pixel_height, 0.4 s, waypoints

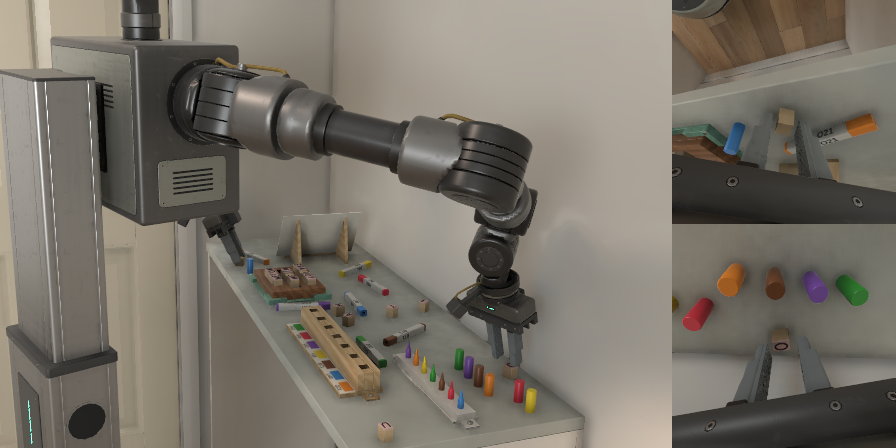R 307 553 1234, 21 96 17, -63 0 78, 29. L -224 573 1819, 43 90 -8, 17 0 98, 26. Base. Camera 597, 1 26 97, 100 -3 0

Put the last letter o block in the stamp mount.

R506353044 L238237068502525507503 B500500500
